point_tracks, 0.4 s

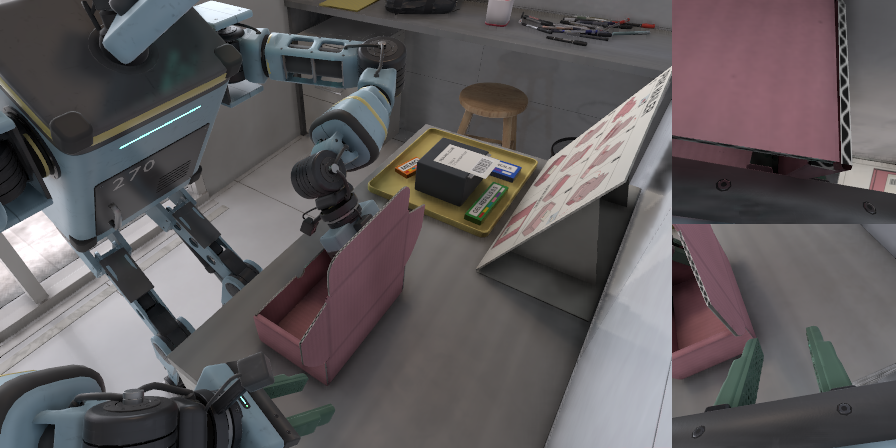R -31 202 512, 64 10 76, 64 48 -60, 40. L 81 89 780, 53 81 25, 60 -57 56, 9. Base. Camera 1372, -4 -74 -67
0: (221.5, 423.1, 0.420)
1: (293.0, 379.9, 0.530)
2: (324.6, 417.3, 0.494)
10: (345.5, 218.0, 0.749)
11: (385.6, 268.3, 0.788)
12: (376.7, 278.8, 0.772)
base: (0.000, 0.000, 0.000)

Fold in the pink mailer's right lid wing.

0: (223.4, 398.9, 0.440)
1: (288.1, 355.6, 0.553)
2: (324.4, 396.5, 0.513)
10: (345.6, 221.3, 0.757)
11: (385.6, 272.1, 0.791)
12: (379.5, 279.3, 0.780)
